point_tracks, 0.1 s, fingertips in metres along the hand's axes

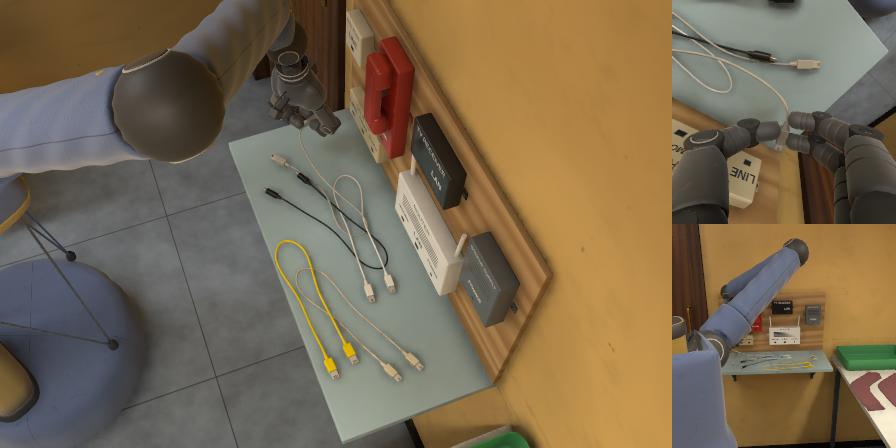R -53 -200 1496, 12 40 91, -80 -50 33, 6, tips 0 -15 159, 15 13 159, -15 13 161. Base. Camera 1238, 0 -53 -85
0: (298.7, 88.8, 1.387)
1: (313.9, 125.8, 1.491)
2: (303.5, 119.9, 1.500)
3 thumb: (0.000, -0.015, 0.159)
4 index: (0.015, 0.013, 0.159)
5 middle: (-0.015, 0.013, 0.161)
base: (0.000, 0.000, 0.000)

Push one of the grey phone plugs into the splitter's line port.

0: (302.9, 86.5, 1.393)
1: (318.4, 124.4, 1.495)
2: (312.0, 118.6, 1.504)
3 thumb: (0.000, -0.011, 0.157)
4 index: (0.015, 0.011, 0.158)
5 middle: (-0.015, 0.007, 0.158)
